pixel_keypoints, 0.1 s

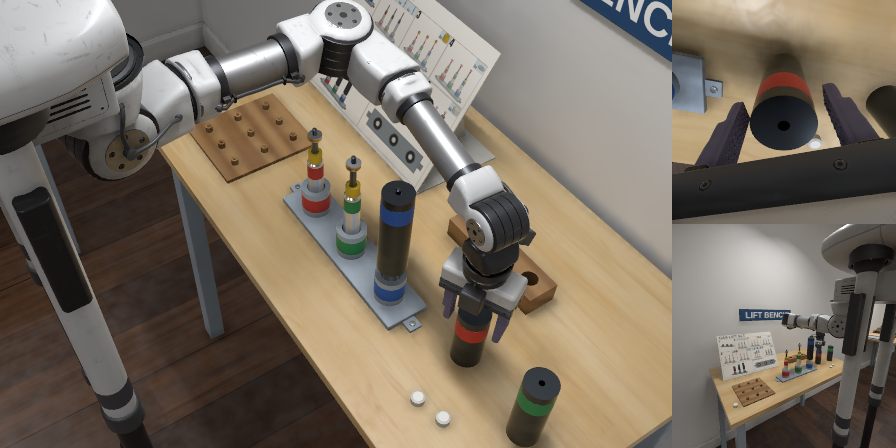R 206 145 1180, 0 66 75, 84 41 -35, 70. Base. Camera 1074, 0 -66 -75

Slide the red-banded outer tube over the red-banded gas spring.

R647570500621632494651654506 B500500500
